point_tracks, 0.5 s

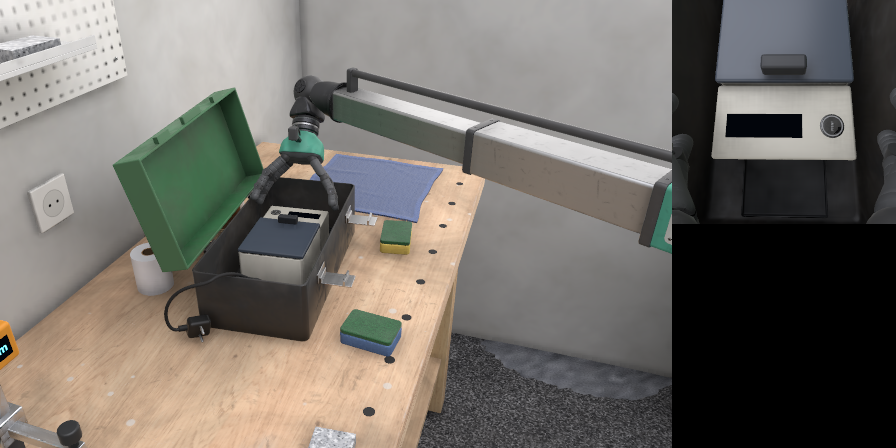R -86 -47 1236, -12 97 -20, -98 -9 19, 126, tips 19 -83 142, 18 83 141, -18 82 142, -18 -82 142. Camera 691, -1 -87 -49
0: (301.6, 146.3, 1.260)
1: (328.0, 203.3, 1.223)
2: (260.7, 197.8, 1.250)
3: (0.019, -0.083, 0.142)
4: (0.018, 0.083, 0.141)
5: (-0.018, 0.082, 0.142)
6: (-0.018, -0.082, 0.142)

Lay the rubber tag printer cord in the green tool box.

0: (300.4, 121.2, 1.230)
1: (327.5, 179.1, 1.195)
2: (258.8, 174.0, 1.222)
3: (0.019, -0.083, 0.141)
5: (-0.018, 0.083, 0.142)
6: (-0.018, -0.083, 0.141)
